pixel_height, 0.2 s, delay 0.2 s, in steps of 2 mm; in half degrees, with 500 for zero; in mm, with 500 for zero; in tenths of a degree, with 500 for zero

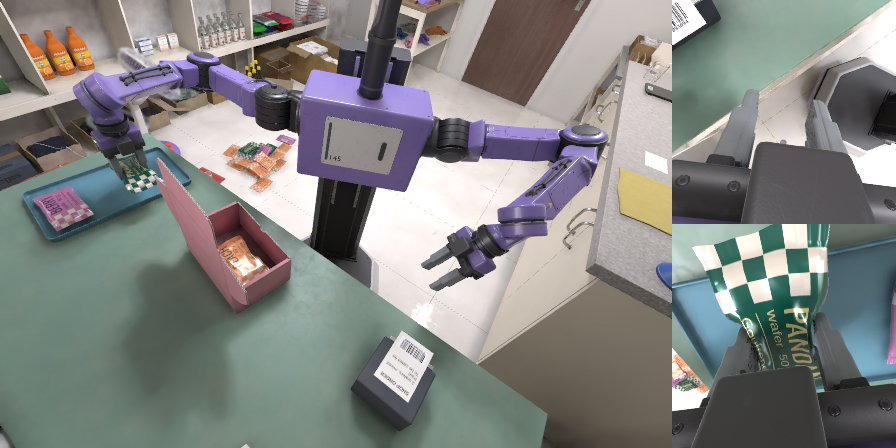R -471 611 671, -1 100 -1, -70 -1 -71, 51. L 296 568 379, -54 84 -8, -16 0 99, 44. Base. Camera 1502, 10 74 66, 99 -14 0

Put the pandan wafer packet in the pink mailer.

R174166463500501499499 L432274467500500500500 B500500500
